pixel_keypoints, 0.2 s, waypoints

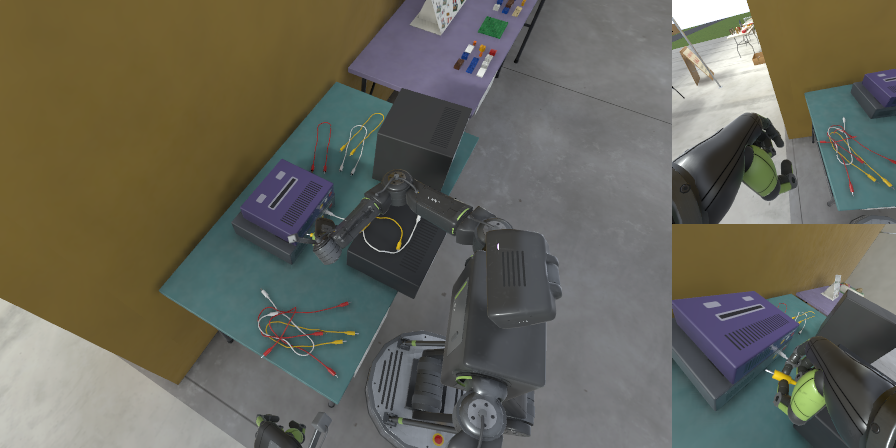R -67 41 1360, -24 33 91, 18 -91 38, 0, tips 17 35 105, 19 56 107, 6 45 62, -10 43 56, -22 41 51. L -110 426 871, 11 12 99, 96 23 -13, 10, tips 17 -29 107, 17 -65 108, 6 -43 75, -10 -41 66, -22 -39 59. Base. Camera 1391, 0 -51 -86

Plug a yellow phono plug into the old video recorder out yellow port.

R486500500478520502479516499t502516491i503484490m500499501r500500500l500500500 L432828502452795502442791501t500500500i500500500m500500500r500500500l500500500 B500500500
